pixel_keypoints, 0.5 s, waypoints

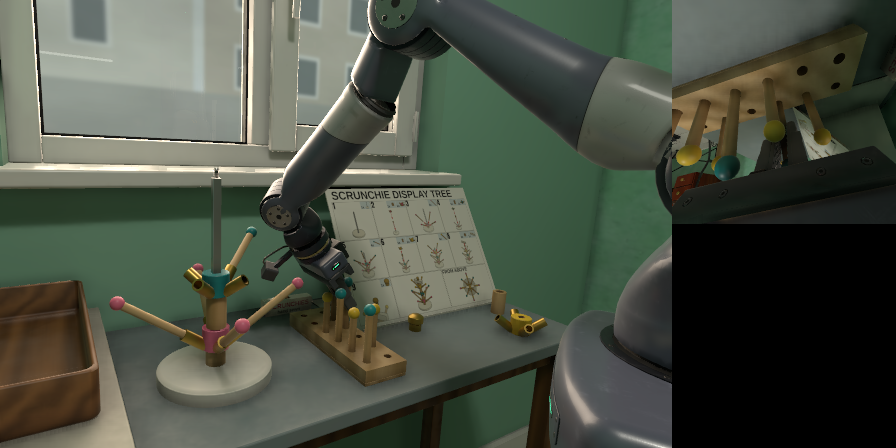R 19 142 818, 45 78 44, -52 -17 84, 11. Camera 357, 5 -98 -17

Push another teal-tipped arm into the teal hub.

R481439436511532443505527434
